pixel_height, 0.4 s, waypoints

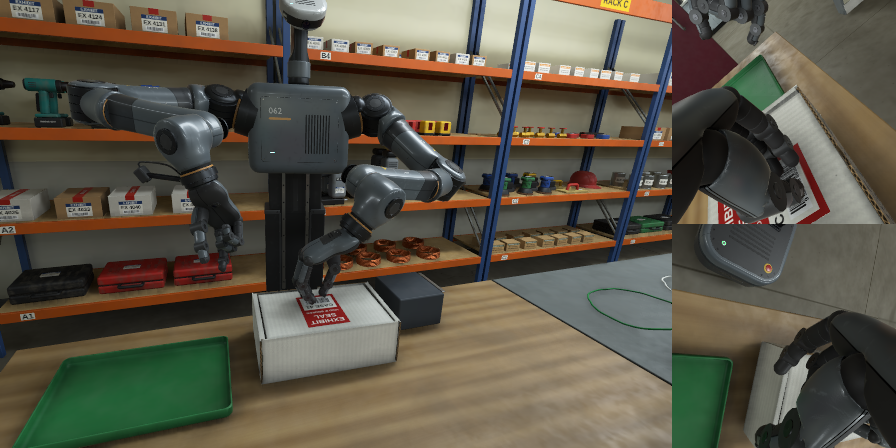R -208 262 614, 18 78 -60, 34 52 78, 31, tips 16 14 123, 26 79 125, 6 44 75, -13 40 66. L -26 335 649, -6 100 1, 96 5 28, 11, tips 17 -33 123, 25 -61 125, 6 -61 124, -14 -61 121. Base. Camera 439, 1 29 96, 100 -4 0

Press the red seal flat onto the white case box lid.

R215259176500500500501t500499500i500500500m500500500r500500500 L316280124500500500501t500500500i500500500m500500500r500500500 B500500500
